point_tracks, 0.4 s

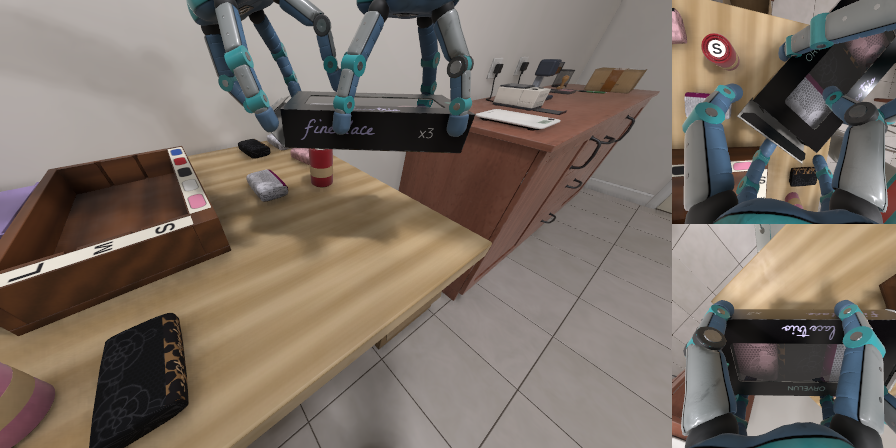R 59 -123 242, 0 78 63, -68 -47 57, 126, tips 0 -72 122, 72 0 122, 0 72 122, -72 0 122. L -56 -132 240, 33 74 59, 94 -23 -25, 68, tips 0 60 123, 63 0 123, 0 -21 123, -61 0 124. Base. Camera 213, 0 -78 -62
0: (415.2, -68.4, 0.166)
1: (456.4, 123.2, 0.200)
2: (342.8, 98.9, 0.284)
3: (0.000, -0.072, 0.122)
4: (0.072, 0.000, 0.122)
5: (0.000, 0.072, 0.122)
6: (-0.072, 0.000, 0.122)
10: (207.9, -67.8, 0.169)
11: (320.4, 84.7, 0.229)
12: (248.0, 114.4, 0.251)
13: (0.000, 0.060, 0.123)
14: (0.063, 0.000, 0.123)
15: (0.000, -0.021, 0.123)
16: (-0.061, 0.000, 0.124)
base: (0.000, 0.000, 0.000)

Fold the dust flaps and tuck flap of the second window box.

0: (415.3, -69.2, 0.166)
1: (451.2, 121.6, 0.203)
2: (345.5, 99.1, 0.281)
3: (-0.001, -0.057, 0.126)
4: (0.054, -0.003, 0.127)
5: (-0.003, 0.051, 0.127)
6: (-0.054, -0.003, 0.127)
10: (212.7, -71.7, 0.168)
11: (326.2, 80.9, 0.227)
12: (253.2, 112.7, 0.250)
13: (0.000, 0.061, 0.123)
14: (0.062, 0.000, 0.123)
15: (0.000, -0.021, 0.122)
16: (-0.062, 0.000, 0.123)
